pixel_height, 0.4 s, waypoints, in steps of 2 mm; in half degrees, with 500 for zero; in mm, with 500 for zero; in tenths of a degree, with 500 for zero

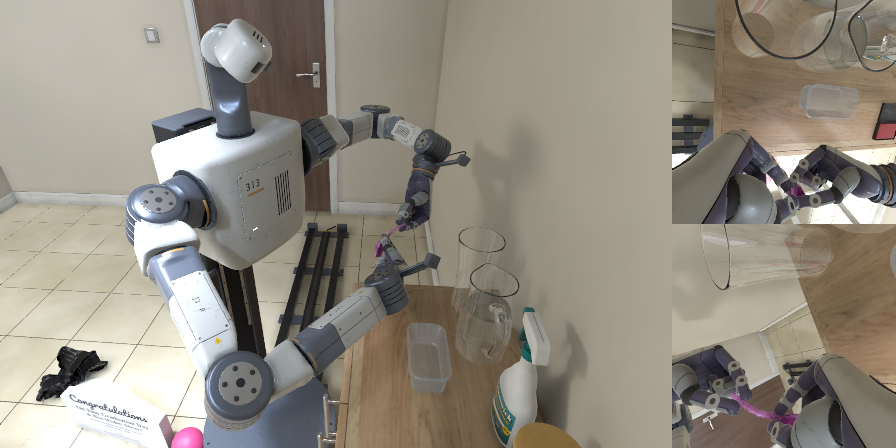R 110 562 818, -20 -22 95, 49 82 29, 0, tips 16 36 124, 16 55 125, 7 45 63, -10 43 56, -22 42 51. L 148 532 846, -68 22 -70, -32 -95 2, 0, tips 15 -37 124, 16 -55 126, 7 -45 63, -10 -43 56, -22 -42 51. Base. Camera 1591, -1 53 85, 100 2 0

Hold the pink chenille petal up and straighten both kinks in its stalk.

R386241514t500507498i501494498m500500500r500500500l500500500 L401223529500500500509t501508500i499491499m500503504r500502504l501502505 B500500500
